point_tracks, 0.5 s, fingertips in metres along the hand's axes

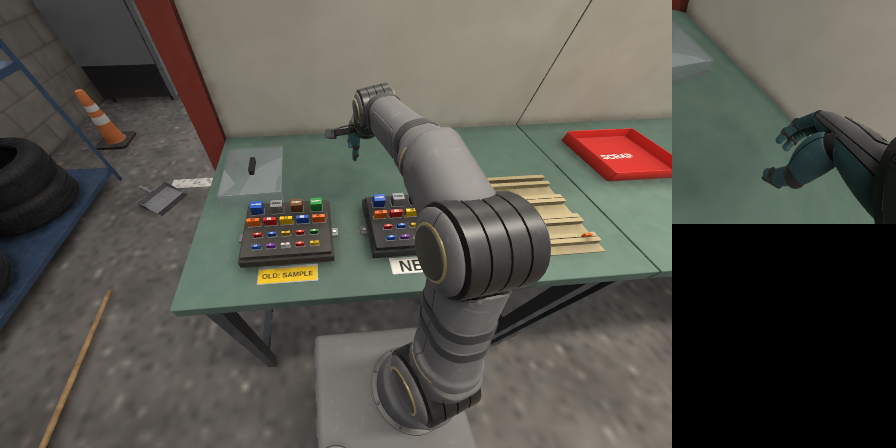R 47 -192 654, -2 55 84, -4 -84 55, 34, tips 12 16 105, 21 63 105, 5 63 105. Base. Camera 505, 0 -62 -78
0: (357.3, 106.2, 0.554)
1: (353.8, 156.5, 0.639)
2: (352.2, 142.4, 0.669)
3 thumb: (0.012, 0.016, 0.105)
4 index: (0.021, 0.063, 0.105)
5 middle: (0.005, 0.063, 0.105)
base: (0.000, 0.000, 0.000)

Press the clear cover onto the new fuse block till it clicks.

0: (357.6, 106.2, 0.554)
1: (354.0, 156.5, 0.640)
2: (352.4, 142.3, 0.669)
base: (0.033, 0.051, 0.000)
